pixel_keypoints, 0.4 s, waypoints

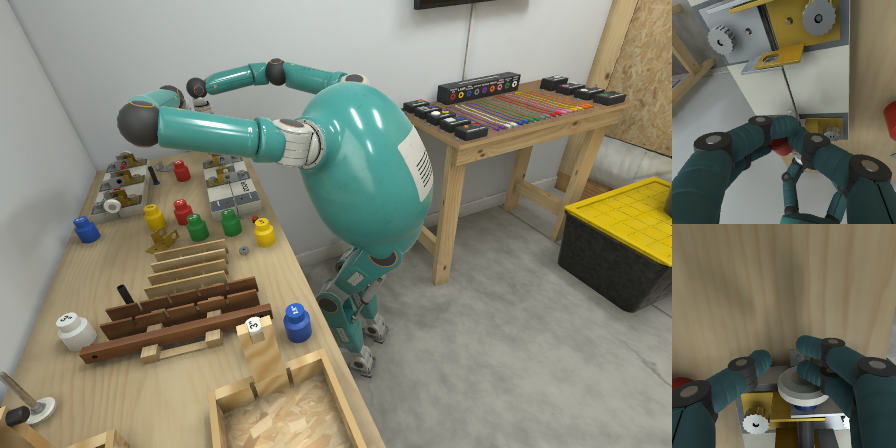R -484 -297 1390, 6 81 59, 93 -26 26, 20, tips 0 -19 146, 12 18 147, -12 18 147. L -426 -258 1206, 21 43 88, -96 24 11, 0, tips 0 11 144, 12 3 140, -12 -16 147. Base. Camera 1443, -7 -82 -57

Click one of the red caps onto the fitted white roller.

R370343500371390499384386501t500500500i500501500m500500500 L367380538385405540387404541t500482491i500504497m500529486 B500500500
